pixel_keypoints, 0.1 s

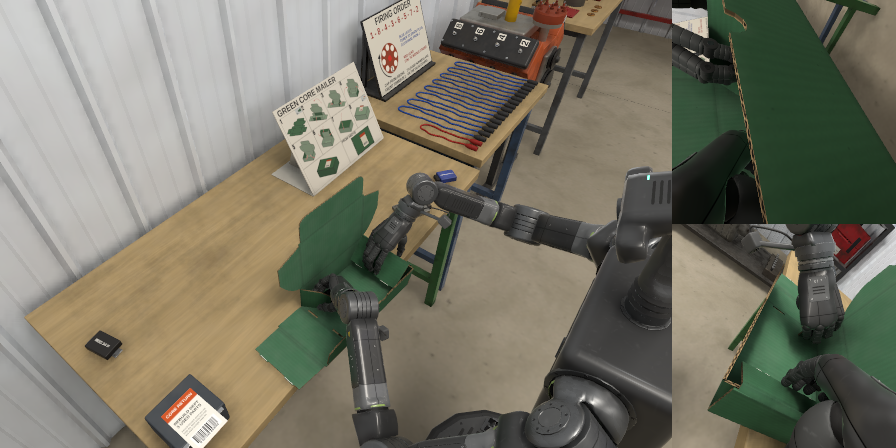R 143 100 1233, -2 69 73, -77 45 -45, 80, tips 15 3 126, 21 95 126, 4 100 125, -12 102 121, -27 95 107. L -33 207 1171, -65 41 64, -33 60 -73, 0, tips 15 -37 124, 21 -50 125, 5 -48 124, -12 -44 120, -27 -48 109. Base. Camera 1796, 0 -71 -71

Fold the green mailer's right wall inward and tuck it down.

R553508504559539504538565503t500501500i500498500m500499500r500499500l500501500 L518599508487626507490618507t506460477i497524488m500508495r501502499l500500499 B500500500
